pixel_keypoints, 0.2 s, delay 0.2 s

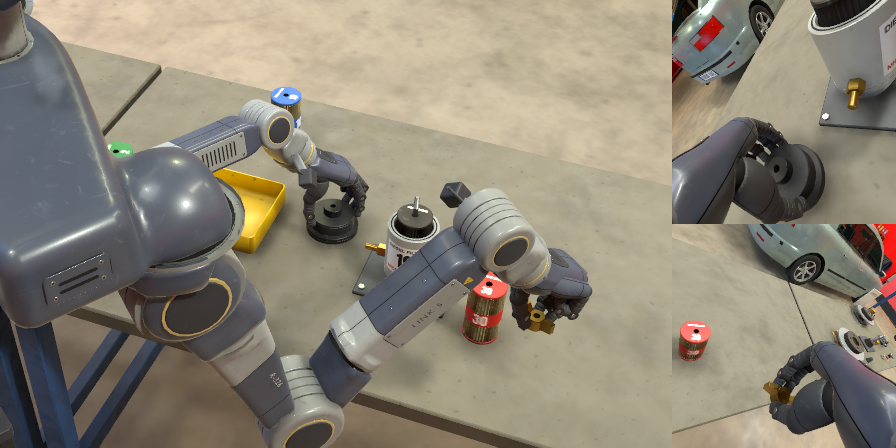R 248 114 1233, -4 74 67, 86 -32 40, 14, tips 15 32 124, 23 60 125, 6 61 125, -10 43 56, -22 42 51. L -5 -17 1674, -4 74 67, -91 25 -33, 66, tips 16 -9 124, 21 -89 126, 4 -90 125, -13 -84 122, -28 -86 109. Base. Camera 1145, 4 -74 -67

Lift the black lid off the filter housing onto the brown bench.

R714531500690639502703631498t500511497i499496499m500493497r500500500l501500501 L499403500477493501516478498t501480498i499513500m500507500r500502500l500499500
